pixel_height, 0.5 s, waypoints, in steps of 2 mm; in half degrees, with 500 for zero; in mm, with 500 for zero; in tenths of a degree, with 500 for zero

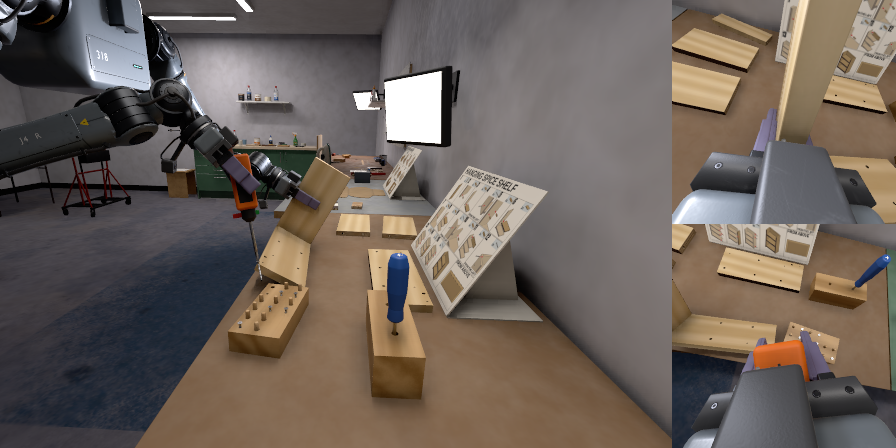R -170 116 659, 67 74 3, 27 -21 -94, 46. L -58 222 978, 86 51 -5, -4 -3 -100, 22. Base. Camera 1227, 1 28 96, 100 -2 0

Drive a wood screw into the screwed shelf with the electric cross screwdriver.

R232196537477456484490 L334211490505501552478 B500500500
